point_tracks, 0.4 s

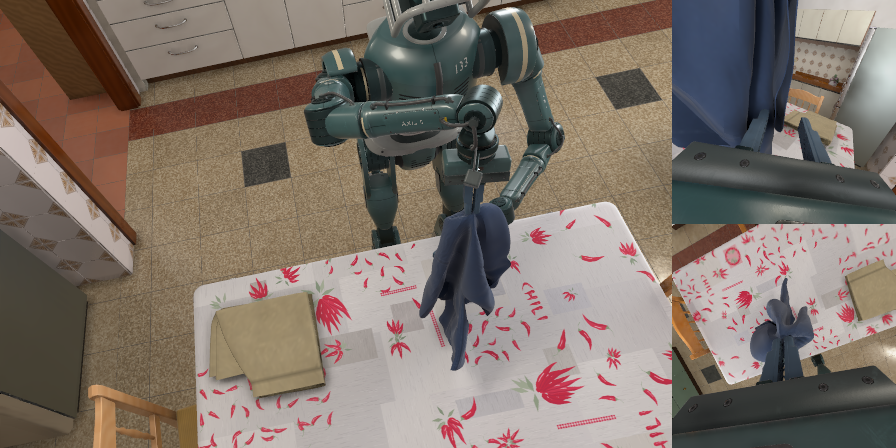R 255 -33 972, 12 72 68, -99 7 10, 4. L 271 90 1290, -76 59 -27, -64 -61 46, 42. Base. Camera 1404, -11 -51 -85
0: (475.3, 153.1, 0.890)
1: (477.6, 204.7, 0.970)
2: (464.5, 205.6, 0.973)
10: (477.0, 230.7, 1.322)
11: (434.9, 251.3, 1.304)
12: (453.3, 267.4, 1.275)
base: (0.000, 0.000, 0.000)

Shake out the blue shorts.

0: (475.2, 152.5, 0.889)
1: (476.4, 204.3, 0.970)
2: (465.6, 205.0, 0.972)
10: (469.9, 237.1, 1.316)
11: (427.5, 258.0, 1.297)
12: (445.8, 274.2, 1.269)
